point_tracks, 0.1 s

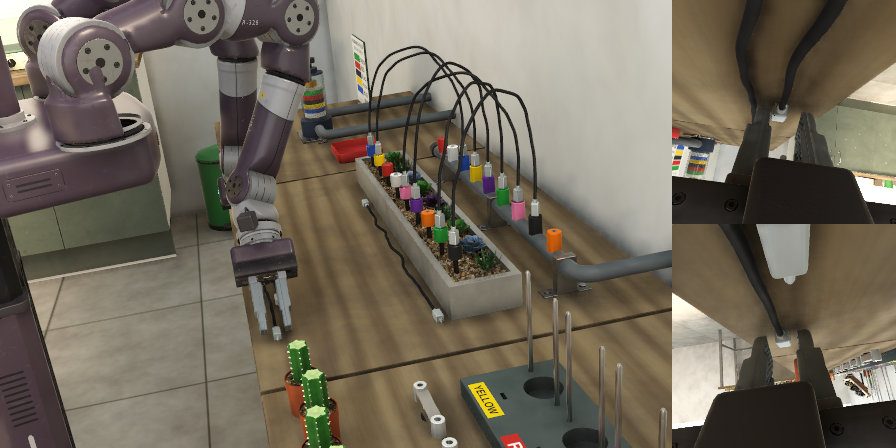R -90 146 1188, 20 90 -40, 98 -16 13, 25. L -181 -27 1641, -4 40 92, -98 17 -12, 25. Base. Camera 589, -12 -92 -37
0: (260.8, 247.9, 1.236)
1: (259.1, 324.6, 1.185)
2: (289.1, 319.2, 1.191)
10: (242.5, 183.8, 1.530)
11: (235.4, 211.7, 1.638)
12: (257.2, 207.9, 1.643)
base: (0.000, 0.000, 0.000)

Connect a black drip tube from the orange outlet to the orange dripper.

0: (260.9, 248.6, 1.236)
1: (259.3, 325.4, 1.186)
2: (289.3, 319.9, 1.192)
10: (242.6, 184.5, 1.532)
11: (235.5, 212.4, 1.639)
12: (257.3, 208.7, 1.644)
